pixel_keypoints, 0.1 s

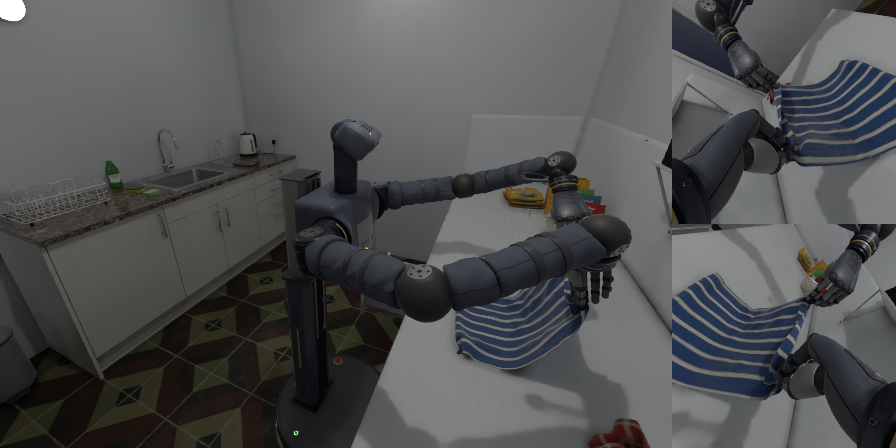R 526 161 656, 24 93 30, 47 -38 80, 0, tips 13 40 124, 20 45 124, 5 51 126, -12 47 122, -28 49 109. L 633 48 843, 24 93 29, 41 -36 83, 0, tips 15 -42 124, 22 -53 126, 3 -46 125, -12 -47 122, -28 -49 109. Base. Camera 1525, -1 -91 -41

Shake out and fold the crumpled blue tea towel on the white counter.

R750550497751627497749619497t506528487i499487494m500491496r500500500l500500500 L732474497732533498733537498t505462478i495527487m503510495r500500500l500499500
